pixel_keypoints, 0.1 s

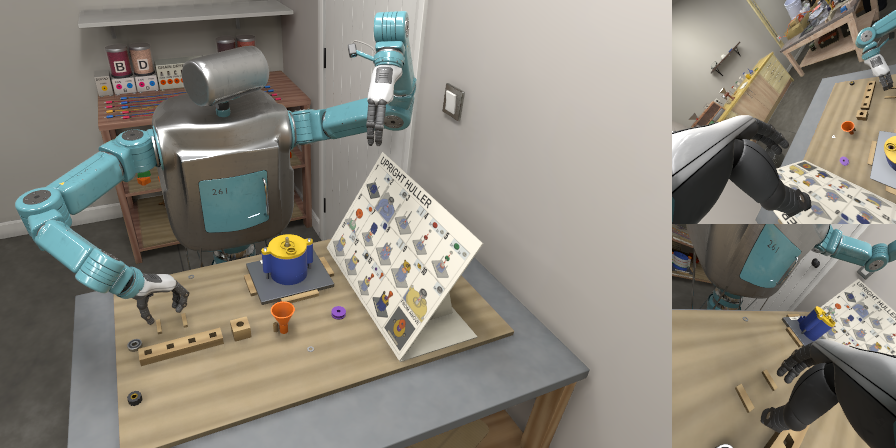R -395 202 1137, -3 81 58, 73 -38 57, 49, tips 15 14 125, 24 78 125, 7 78 126. L 89 -203 1089, -1 83 56, 14 -55 82, 68, tips 15 -5 124, 23 -88 126, 7 -88 125. Base. Camera 881, 1 -83 -55

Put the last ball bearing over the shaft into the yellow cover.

R298591488292664484325639488t500500500i500499500m500500500 L542280500540349502537374497t500500500i500500500m500501500 B500500500
